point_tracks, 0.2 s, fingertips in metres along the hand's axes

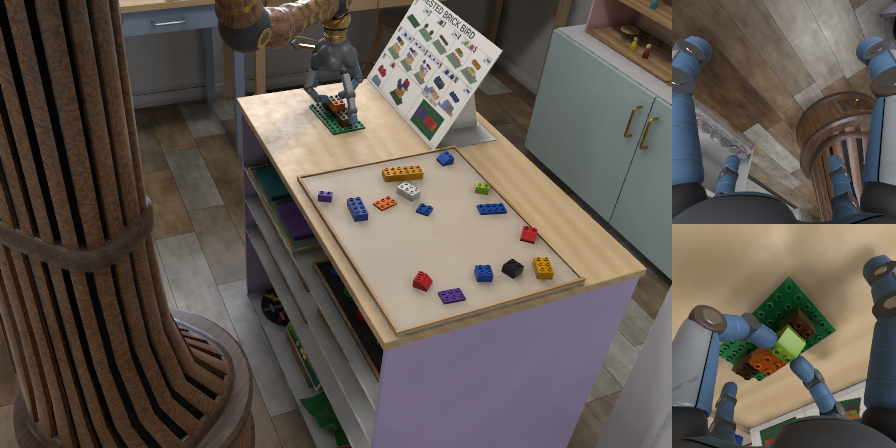R -8 -340 1973, -3 79 61, 89 -26 38, 30, tips 0 -25 161, 116 0 177, -1 24 161, -115 0 177. L -735 -250 2090, -5 78 62, 86 -28 43, 195, tips 0 110 179, 110 0 179, 0 -110 179, -110 0 179. Base. Camera 1787, 5 -78 -62
0: (333.4, 58.4, 1.900)
1: (324.1, 101.0, 1.963)
2: (340.2, 97.5, 1.982)
3 thumb: (0.000, -0.025, 0.161)
4 index: (0.116, 0.000, 0.177)
5 middle: (-0.001, 0.024, 0.161)
6 ring: (-0.115, 0.000, 0.177)
10: (75.2, 100.5, 2.016)
11: (118.9, 128.7, 2.136)
12: (44.1, 145.9, 2.045)
13 thumb: (0.000, 0.110, 0.179)
14 index: (0.110, 0.000, 0.179)
15 middle: (0.000, -0.110, 0.179)
16 ring: (-0.110, 0.000, 0.179)
base: (0.000, 0.000, 0.000)

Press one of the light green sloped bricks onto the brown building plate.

0: (333.5, 58.0, 1.899)
1: (323.4, 100.8, 1.961)
2: (341.0, 97.0, 1.982)
3 thumb: (0.000, -0.028, 0.161)
4 index: (0.118, 0.000, 0.176)
5 middle: (-0.001, 0.027, 0.161)
6 ring: (-0.117, 0.000, 0.176)
10: (75.1, 100.5, 2.015)
11: (118.8, 128.7, 2.136)
12: (43.9, 145.8, 2.044)
